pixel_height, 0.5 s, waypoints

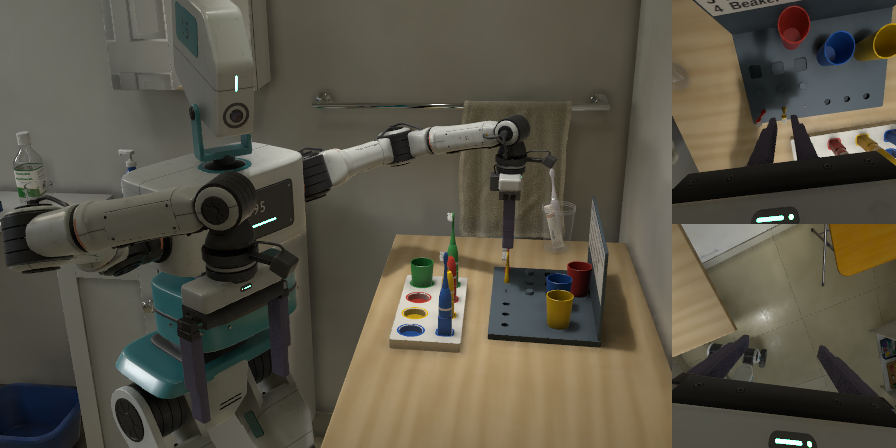R -143 566 915, 0 100 0, -67 0 -74, 128. L 371 696 1721, 0 100 0, -22 0 -98, 26. Base. Camera 816, -1 35 94, 100 4 0

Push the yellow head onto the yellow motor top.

L506275031 B500500500
